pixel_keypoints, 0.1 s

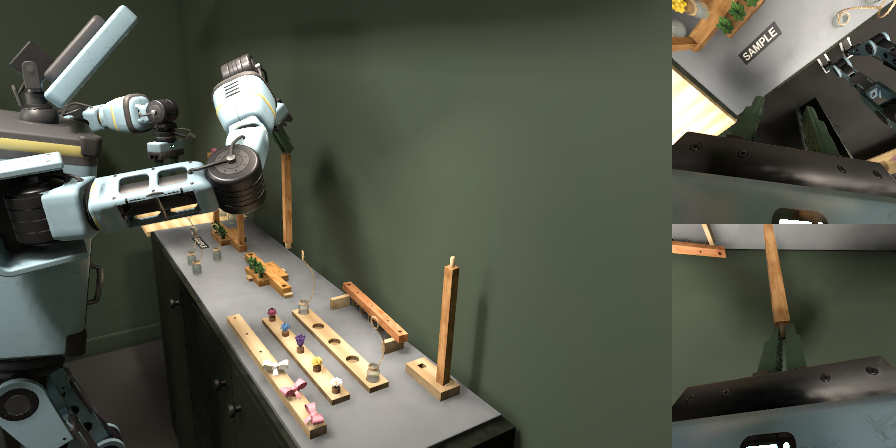R -121 -186 1238, 39 65 65, -71 -24 66, 7. L -516 -135 1579, -1 96 30, -35 27 -90, 51. Base. Camera 602, 1 -95 -31

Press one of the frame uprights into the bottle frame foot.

R411324540438381540433380536 L330375500326437500340430500
